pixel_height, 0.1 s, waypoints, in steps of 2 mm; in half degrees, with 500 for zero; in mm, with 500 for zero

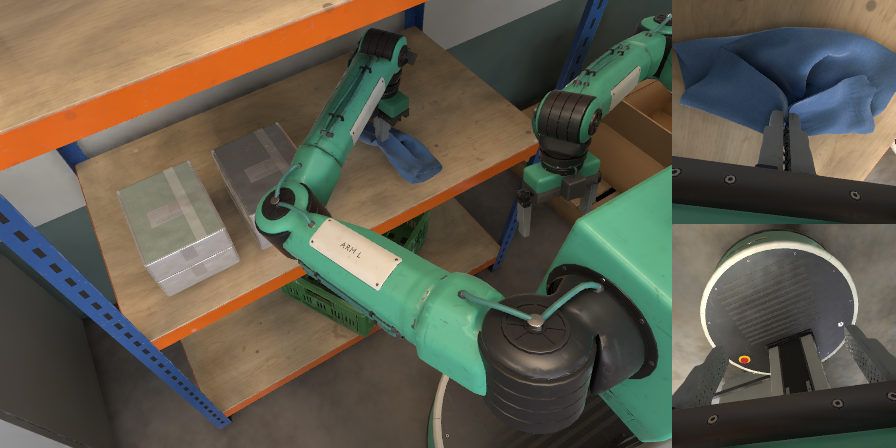R 342 724 512, 14 97 -21, 95 -7 31, 110. L 47 748 774, 0 100 0, 63 0 -78, 3. Camera 1412, -6 81 58, 100 7 0

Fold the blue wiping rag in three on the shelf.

R554217344 L381132333500500500497
